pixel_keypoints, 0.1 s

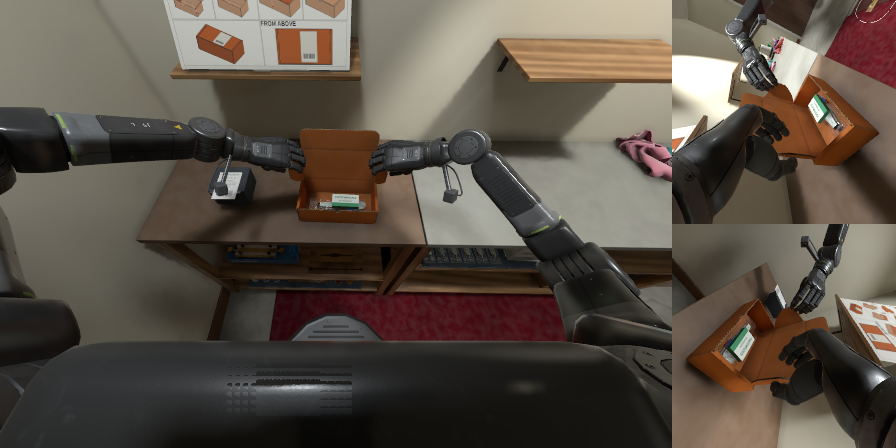R 137 -148 637, -20 3 98, -98 -8 -19, 36, tips 15 21 124, 21 72 125, 4 72 125, -12 73 122, -27 75 109. L -130 -157 642, 24 4 97, -97 0 24, 36, tips 15 -22 124, 21 -73 126, 4 -73 125, -13 -74 122, -27 -76 109. Base. Head 0 58. Camera 1408, 0 -51 -86

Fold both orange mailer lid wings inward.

R565397524553418518538414521t500503500i500498500m500499500r500497500l500497500 L435392527449413520464411524t500496500i500502500m500502500r500503500l500503500 B500500500
